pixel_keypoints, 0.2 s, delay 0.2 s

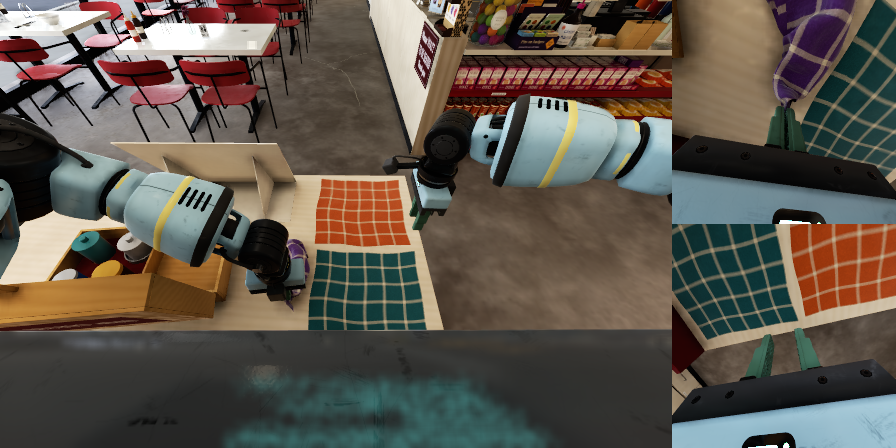R 186 -12 567, -1 63 78, 3 -78 63, 30. L -120 165 574, 0 61 79, 99 -9 8, 2. Base. Head 0 52. Camera 621, 0 -62 -78

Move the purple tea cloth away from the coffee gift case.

R595431500 L442584532455616527448616528 B500500500 E499500
